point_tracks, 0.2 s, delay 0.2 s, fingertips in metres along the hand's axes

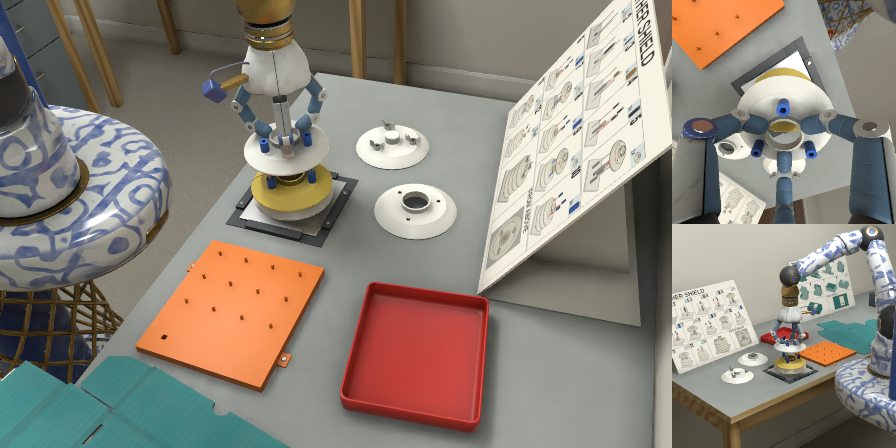R -70 -117 851, 7 72 69, -15 -67 73, 39, tips 0 -28 133, 24 14 132, -23 14 132. Base. Camera 614, -6 -72 -69
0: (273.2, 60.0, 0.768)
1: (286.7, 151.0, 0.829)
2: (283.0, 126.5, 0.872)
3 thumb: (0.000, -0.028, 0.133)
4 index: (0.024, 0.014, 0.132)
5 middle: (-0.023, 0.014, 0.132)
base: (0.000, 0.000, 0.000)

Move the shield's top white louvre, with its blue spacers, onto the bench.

0: (279.7, 42.1, 0.788)
1: (291.5, 129.5, 0.853)
2: (288.6, 112.4, 0.886)
3 thumb: (0.000, -0.024, 0.131)
4 index: (0.021, 0.012, 0.131)
5 middle: (-0.019, 0.011, 0.131)
